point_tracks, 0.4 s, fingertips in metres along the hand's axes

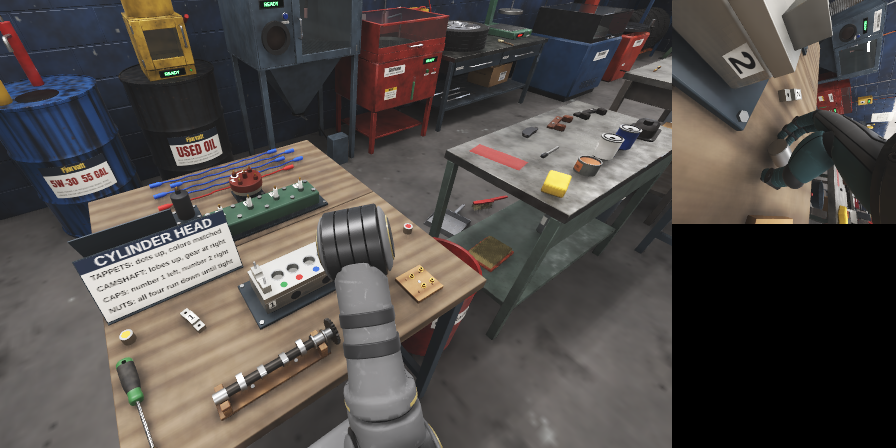R 129 106 919, 42 63 65, -22 -63 75, 44, tips 13 11 104, 20 68 105, 6 68 105. Base. Camera 696, 0 -76 -65
0: (365.7, 234.9, 0.841)
1: (384.7, 269.2, 0.895)
2: (377.3, 252.8, 0.943)
3 thumb: (0.013, 0.011, 0.104)
4 index: (0.020, 0.068, 0.105)
5 middle: (0.006, 0.068, 0.105)
base: (0.000, 0.000, 0.000)

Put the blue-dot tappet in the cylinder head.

0: (383.3, 226.0, 0.837)
1: (386.4, 266.1, 0.892)
2: (378.8, 249.8, 0.939)
4 index: (0.020, 0.067, 0.105)
5 middle: (0.006, 0.067, 0.105)
